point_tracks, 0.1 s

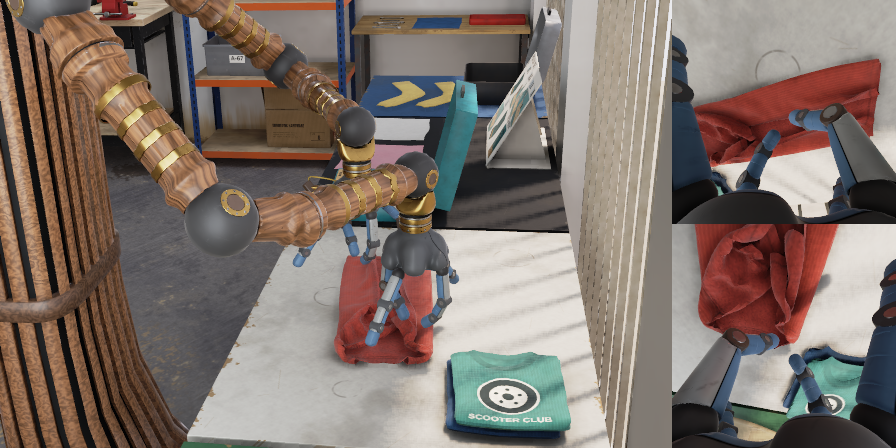R 150 172 1697, 3 92 39, 80 21 -56, 28, tips 0 -24 179, 146 0 158, 0 24 179, -146 0 158. L 51 63 1922, 4 92 38, -45 -32 83, 26, tips 0 24 178, 144 0 159, 0 -22 177, -146 0 158. Base. Camera 911, -3 -92 -39
0: (414.2, 256.5, 1.650)
1: (403.4, 310.7, 1.710)
2: (425.0, 317.3, 1.683)
3: (0.000, -0.024, 0.179)
4: (0.146, 0.000, 0.158)
5: (0.000, 0.024, 0.179)
6: (-0.146, 0.000, 0.158)
10: (357.2, 200.2, 1.877)
11: (354.0, 248.7, 1.941)
12: (364.0, 256.2, 1.903)
13: (0.000, 0.024, 0.178)
14: (0.144, 0.000, 0.159)
15: (0.000, -0.022, 0.177)
16: (-0.146, 0.000, 0.158)
base: (0.000, 0.000, 0.000)

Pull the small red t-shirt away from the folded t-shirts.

0: (415.9, 256.5, 1.649)
1: (405.0, 310.8, 1.709)
2: (426.7, 317.3, 1.683)
10: (352.9, 201.8, 1.866)
11: (351.6, 252.5, 1.921)
12: (358.6, 256.3, 1.901)
13: (0.000, 0.012, 0.172)
14: (0.140, 0.000, 0.162)
15: (0.000, -0.005, 0.168)
16: (-0.142, 0.000, 0.161)
